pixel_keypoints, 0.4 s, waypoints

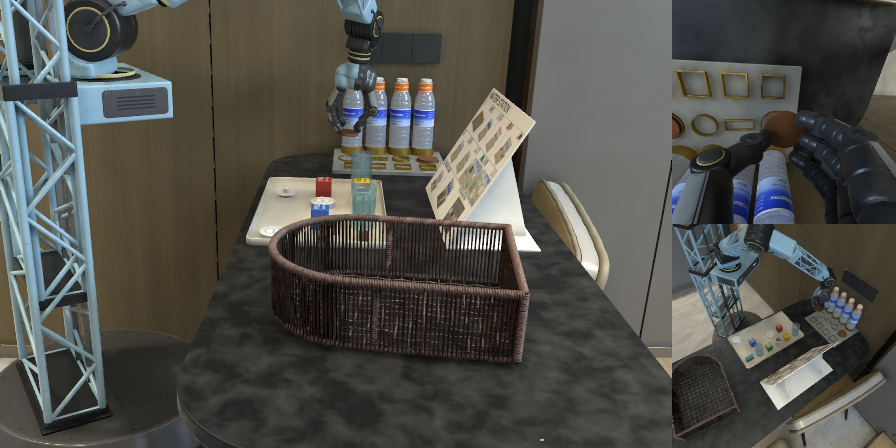R 37 -281 2015, -13 89 43, -99 -14 -3, 34, tips 0 -26 175, 30 24 178, 0 31 178, -30 18 177. Base. Camera 523, 2 -94 -33

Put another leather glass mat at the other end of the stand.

R519317529519378529507375529t500507498i500495499m500495499r500500500 B500500500
